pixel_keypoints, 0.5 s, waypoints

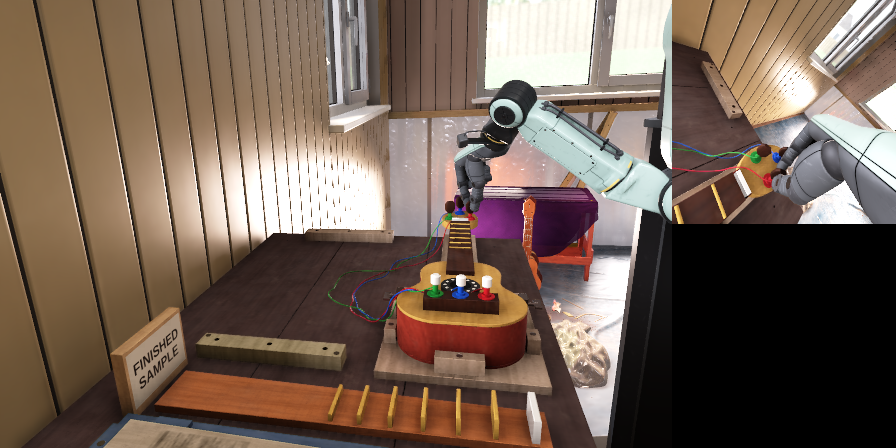R 308 -50 1099, 10 93 37, -22 -34 91, 0, tips 19 42 149, 22 68 150, 8 54 76, -13 51 67. Base. Camera 397, -5 -96 -28

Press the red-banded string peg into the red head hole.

R634346483639430472629422495t500480500i498521499m500499512r500498511 B500500500
